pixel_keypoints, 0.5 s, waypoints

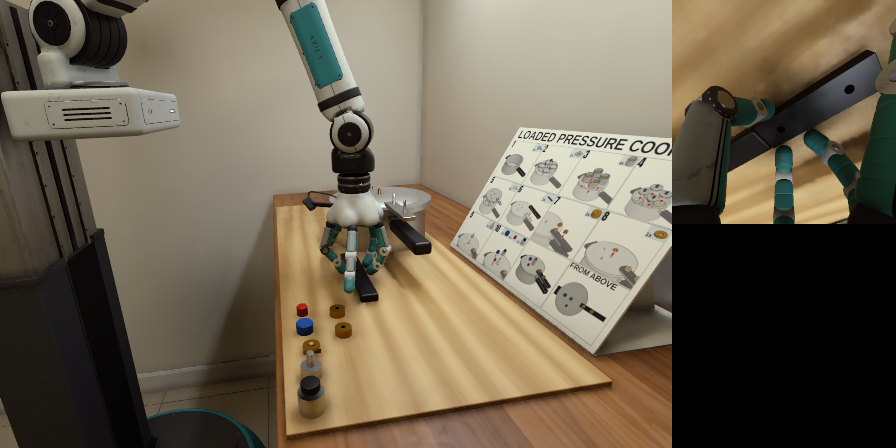R 40 81 737, 5 95 30, 99 -9 14, 40, tips 0 -27 145, 112 -36 130, 16 23 145, -17 23 145, -111 -36 131. Base. Camera 328, -4 -95 -30

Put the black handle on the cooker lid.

R518477502511567505528564500t500516494i495502504m491488495r509488495l503501502
